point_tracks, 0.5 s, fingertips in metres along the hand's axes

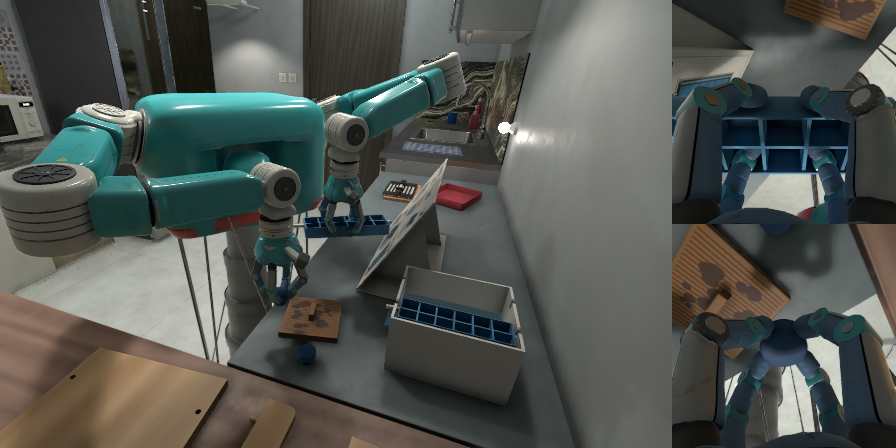R -107 132 648, -1 93 37, -99 -7 14, 27, tips 0 -19 121, 19 0 122, 0 21 122, -22 0 122. L 11 10 760, -4 90 43, -57 33 -75, 41, tips 0 25 122, 25 0 122, 0 -29 122, -30 0 122. Base. Camera 504, 4 -91 -42
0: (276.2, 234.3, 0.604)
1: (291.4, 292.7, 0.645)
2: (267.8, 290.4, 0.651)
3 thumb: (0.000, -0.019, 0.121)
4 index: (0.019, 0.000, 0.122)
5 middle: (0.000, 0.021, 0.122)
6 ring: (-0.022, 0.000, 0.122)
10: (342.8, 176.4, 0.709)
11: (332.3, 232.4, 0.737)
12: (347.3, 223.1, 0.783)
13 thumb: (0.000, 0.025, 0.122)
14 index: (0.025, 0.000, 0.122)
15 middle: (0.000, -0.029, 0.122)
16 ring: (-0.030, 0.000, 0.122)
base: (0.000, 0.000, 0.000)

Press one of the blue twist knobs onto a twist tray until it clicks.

0: (277.1, 233.7, 0.604)
1: (288.5, 291.8, 0.646)
2: (272.3, 290.3, 0.651)
3 thumb: (0.000, -0.004, 0.114)
4 index: (-0.002, 0.002, 0.110)
5 middle: (-0.002, -0.004, 0.106)
6 ring: (0.005, 0.001, 0.106)
10: (343.0, 176.5, 0.709)
11: (334.8, 231.2, 0.743)
12: (346.1, 224.2, 0.778)
13 thumb: (0.000, 0.011, 0.116)
14 index: (-0.005, -0.009, 0.105)
15 middle: (0.004, 0.005, 0.102)
16 ring: (0.002, -0.009, 0.105)
base: (0.007, 0.002, -0.036)
